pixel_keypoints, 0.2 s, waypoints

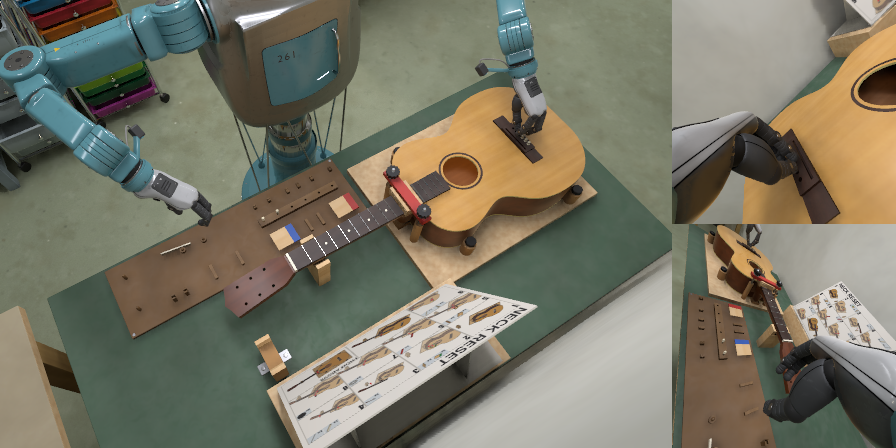R -301 -21 1000, 0 45 89, 95 29 -14, 41, tips 15 19 125, 24 74 126, 6 74 125. L 453 -233 1183, 7 52 85, -52 -71 48, 0, tips 16 -40 124, 24 -51 125, 6 -54 125. Base. Camera 1089, 0 -45 -89

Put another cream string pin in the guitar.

R338438500t500500500m500500499 L696303502t499502500i500496500m500497500 B500500500
